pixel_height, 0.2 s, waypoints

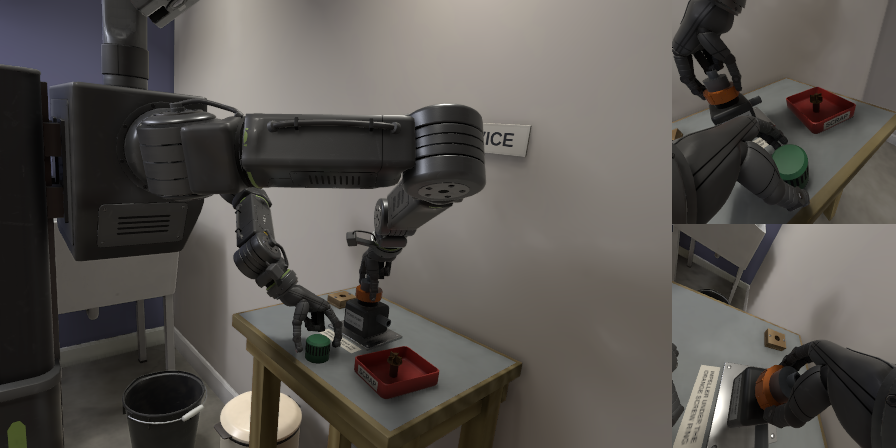R 98 323 870, 1 100 -2, -13 2 99, 46, tips 11 11 104, 21 70 105, 5 70 105, -9 34 53, -18 33 48. L 0 394 754, 21 87 -45, -91 0 -42, 62, tips 13 -2 104, 19 -76 105, 5 -77 105, -8 -34 55, -18 -33 50. Camera 421, 2 21 98, 100 -9 0

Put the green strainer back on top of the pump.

R368290096501558500485t506544483i497474495m500476493r500500498l501500499 L317343027t500500500i500500500m500500500r500500499l500500500
